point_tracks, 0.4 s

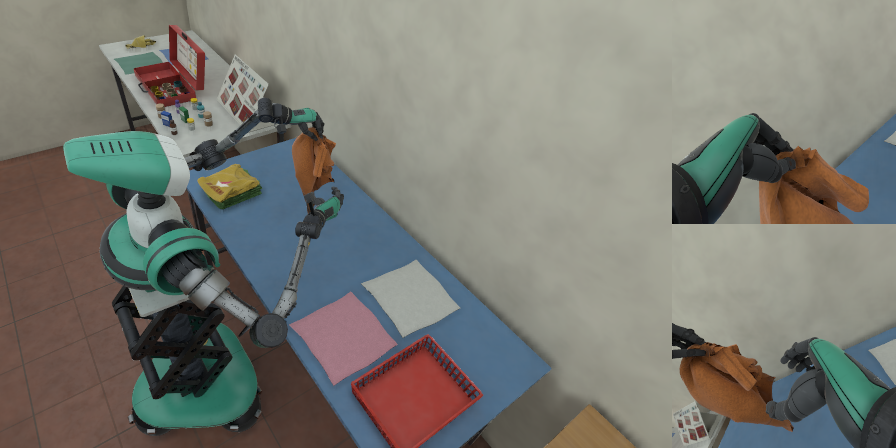R -45 -111 1529, -29 -50 81, 96 -19 22, 62, tips 15 8 125, 21 86 126, 4 86 125, -12 86 122, -28 88 109. L -65 -322 1568, 40 52 76, -85 51 10, 2, tips 16 -35 125, 22 -53 127, 3 -52 127, -12 -48 122, -28 -49 109. Base. Camera 1395, 7 -71 -70
0: (331.9, 207.9, 1.432)
1: (311.2, 193.8, 1.520)
2: (333.6, 189.7, 1.538)
3: (0.015, 0.008, 0.125)
4: (0.021, 0.086, 0.126)
5: (0.004, 0.086, 0.125)
6: (-0.012, 0.086, 0.122)
7: (-0.028, 0.088, 0.109)
10: (302.2, 110.9, 1.477)
11: (314.6, 136.1, 1.569)
12: (319.8, 132.9, 1.567)
13: (0.016, -0.035, 0.125)
14: (0.022, -0.053, 0.127)
15: (0.003, -0.052, 0.127)
16: (-0.012, -0.048, 0.122)
17: (-0.028, -0.049, 0.109)
base: (0.000, 0.000, 0.000)

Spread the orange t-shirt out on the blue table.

0: (327.9, 208.7, 1.458)
1: (309.8, 189.3, 1.539)
2: (332.5, 187.0, 1.554)
7: (-0.027, 0.089, 0.109)
10: (302.2, 110.8, 1.477)
11: (314.8, 135.9, 1.569)
12: (319.5, 133.0, 1.567)
13: (0.021, -0.078, 0.102)
14: (0.018, -0.027, 0.114)
15: (0.005, -0.039, 0.119)
16: (-0.012, -0.047, 0.121)
17: (-0.028, -0.050, 0.109)
